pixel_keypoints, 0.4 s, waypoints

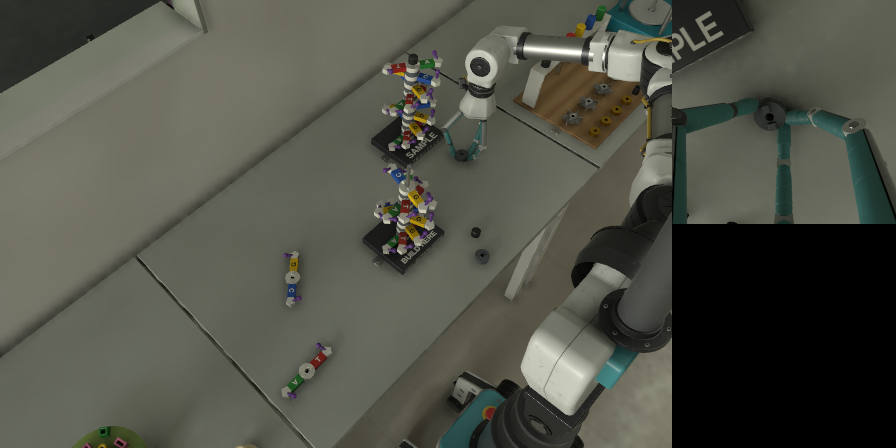R 345 -182 1482, 4 63 78, 98 11 -14, 21, tips 0 -36 200, 6 3 200, -6 4 200. Base. Camera 1936, -6 -54 -84

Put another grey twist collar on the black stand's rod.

R633315384622375390632376392t500508499i497493498m503495498 B500500500
